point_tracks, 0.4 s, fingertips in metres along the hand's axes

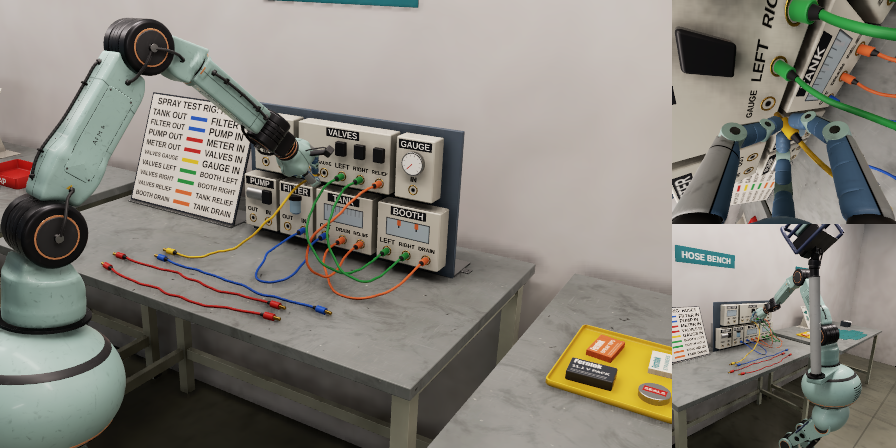R -60 -123 1811, 35 32 88, -51 86 -11, 11, tips 0 -10 146, 14 7 147, -13 6 146. Base. Camera 748, 1 -94 -35
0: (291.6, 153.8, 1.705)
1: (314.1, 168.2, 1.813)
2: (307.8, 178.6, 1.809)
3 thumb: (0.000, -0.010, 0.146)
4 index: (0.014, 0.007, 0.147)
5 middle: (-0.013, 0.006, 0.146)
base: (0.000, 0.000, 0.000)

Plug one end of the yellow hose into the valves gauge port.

0: (297.9, 151.2, 1.722)
1: (318.1, 168.0, 1.829)
2: (314.0, 174.7, 1.826)
3 thumb: (0.000, -0.009, 0.145)
4 index: (0.003, 0.004, 0.142)
5 middle: (-0.002, 0.004, 0.141)
